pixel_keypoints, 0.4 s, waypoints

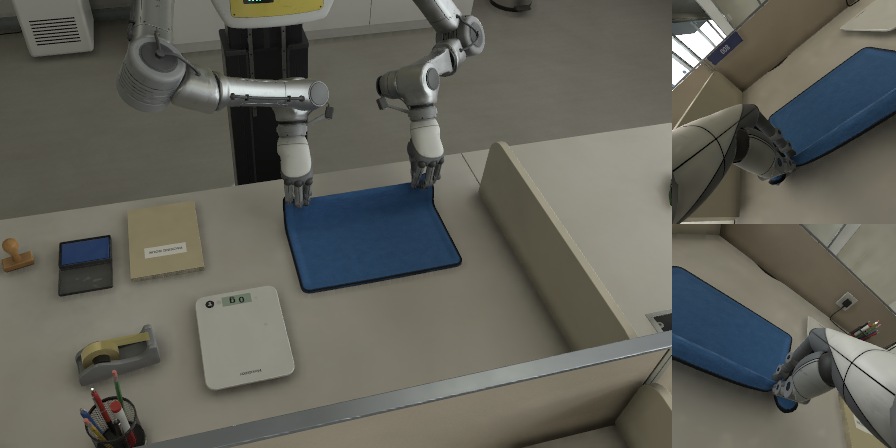R -77 -56 1467, -4 69 72, 12 72 -68, 0, tips 17 40 136, 25 54 136, 6 55 135, -11 51 132. L 191 -100 1525, -4 69 72, -26 -70 66, 0, tips 17 -40 135, 25 -55 136, 7 -57 136, -11 -51 132. Camera 1101, 4 -69 -72

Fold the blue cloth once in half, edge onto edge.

R466401491466455493467467490t502518494i497489496m500496498r500501500 L588375491580430492583439492t502481493i497510496m500505497r500500500
